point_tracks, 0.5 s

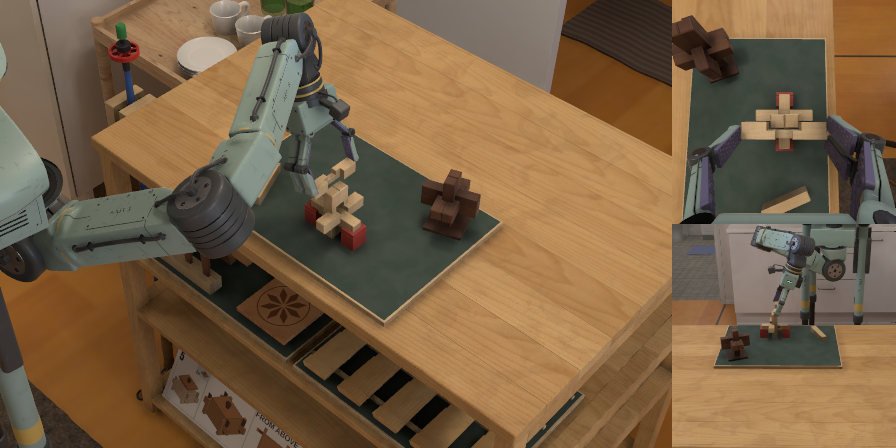R -11 -86 1864, 26 84 48, -68 51 -53, 99. Base. Camera 1380, 1 -71 -70
0: (309.1, 107.3, 1.806)
1: (352.4, 154.3, 1.895)
2: (303.5, 189.1, 1.832)
base: (0.000, 0.000, 0.000)

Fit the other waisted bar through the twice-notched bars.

0: (308.4, 110.3, 1.812)
1: (350.7, 158.2, 1.899)
2: (304.2, 191.1, 1.838)
